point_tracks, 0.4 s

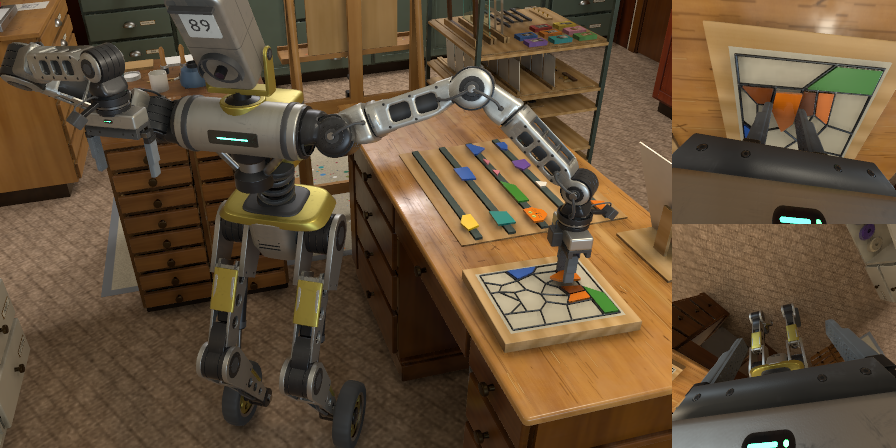R -407 -112 1288, 5 84 54, -95 -12 28, 110. L 494 102 1420, 5 84 54, 4 54 -84, 33. Base. Camera 931, -5 -84 -54
0: (112.9, 108.6, 1.223)
1: (156.2, 169.1, 1.270)
2: (98.7, 162.7, 1.306)
10: (572.1, 223.5, 1.355)
11: (568.2, 277.7, 1.398)
12: (560.1, 263.1, 1.442)
base: (0.000, 0.000, 0.000)

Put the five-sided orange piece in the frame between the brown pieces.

10: (571.0, 225.7, 1.359)
11: (566.9, 279.2, 1.402)
12: (559.5, 265.4, 1.444)
